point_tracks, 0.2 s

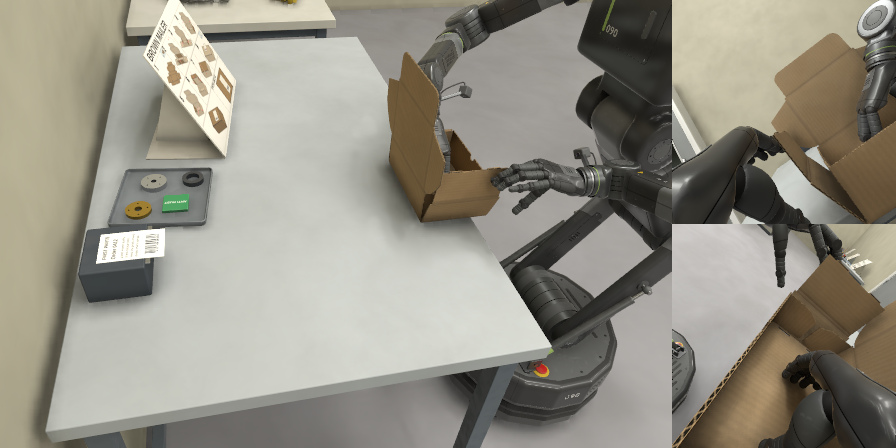R 231 -118 1282, -5 77 64, 22 63 -74, 80, tips 15 -1 124, 21 93 125, 4 95 125, -13 94 121, -28 95 107. L 355 -60 1099, -80 51 33, 60 56 58, 88, tips 15 3 126, 21 -97 127, 4 -102 125, -12 -101 122, -27 -98 106. Base. Camera 1551, 4 -76 -65
0: (440.0, 129.6, 1.206)
1: (424.2, 162.3, 1.320)
2: (438.7, 185.7, 1.245)
3: (0.015, -0.001, 0.124)
4: (0.021, 0.093, 0.125)
5: (0.004, 0.095, 0.125)
6: (-0.013, 0.094, 0.121)
7: (-0.028, 0.095, 0.107)
10: (562.6, 162.2, 1.059)
11: (518.3, 209.0, 1.130)
12: (496.7, 178.0, 1.068)
13: (0.015, 0.003, 0.126)
14: (0.021, -0.097, 0.127)
15: (0.004, -0.102, 0.125)
16: (-0.012, -0.101, 0.122)
17: (-0.027, -0.098, 0.106)
base: (0.000, 0.000, 0.000)

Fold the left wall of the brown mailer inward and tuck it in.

0: (439.6, 132.9, 1.213)
1: (425.4, 166.8, 1.321)
2: (437.6, 186.7, 1.258)
3: (0.017, 0.008, 0.124)
5: (0.003, 0.094, 0.126)
6: (-0.013, 0.095, 0.122)
10: (550.7, 150.7, 1.075)
11: (507.1, 195.4, 1.139)
12: (490.3, 174.1, 1.090)
13: (0.015, -0.022, 0.128)
14: (0.021, -0.089, 0.129)
15: (0.004, -0.095, 0.126)
17: (-0.028, -0.100, 0.104)
